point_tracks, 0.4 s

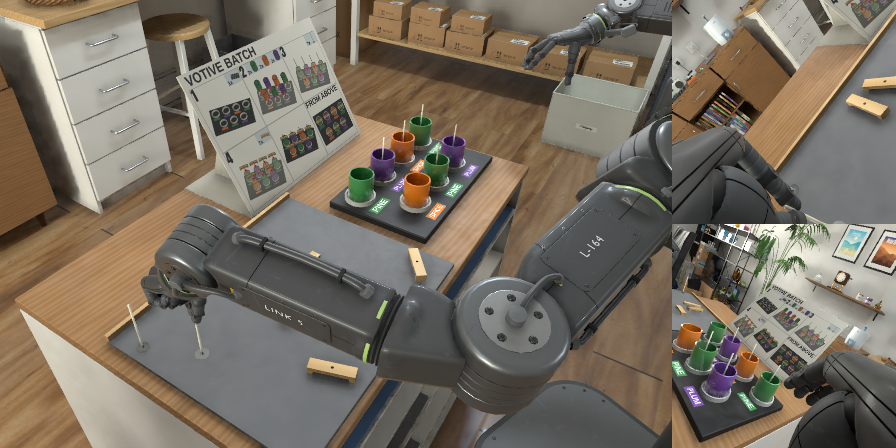R 476 -337 1197, -34 88 33, -94 -30 -18, 81, tips 13 -10 103, 18 89 104, 3 90 105, -11 90 102, -24 88 86. L -188 113 698, -1 79 62, 67 46 -58, 0, tips 12 -29 104, 14 -41 105, 6 -36 61, -8 -33 54, -18 -33 49. Base. Camera 662, 1 -79 -62
0: (574.2, 18.5, 1.157)
1: (567.3, 80.2, 1.206)
2: (528.2, 64.5, 1.188)
3: (0.013, -0.010, 0.103)
4: (0.018, 0.089, 0.104)
5: (0.003, 0.090, 0.105)
6: (-0.011, 0.090, 0.102)
7: (-0.024, 0.088, 0.086)
10: (174.0, 239.3, 0.623)
11: (194.5, 314.1, 0.692)
12: (186.6, 305.6, 0.704)
13: (0.012, -0.029, 0.104)
14: (0.014, -0.041, 0.105)
15: (0.006, -0.036, 0.061)
16: (-0.008, -0.033, 0.054)
17: (-0.018, -0.033, 0.049)
base: (0.000, 0.000, 0.000)

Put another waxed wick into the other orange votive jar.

0: (574.3, 18.5, 1.158)
1: (567.4, 80.2, 1.206)
2: (528.3, 64.5, 1.189)
10: (242.3, 184.0, 0.676)
11: (255.2, 258.5, 0.745)
12: (247.0, 251.4, 0.757)
13: (0.013, -0.032, 0.104)
14: (0.014, -0.042, 0.105)
15: (0.006, -0.036, 0.062)
16: (-0.008, -0.034, 0.054)
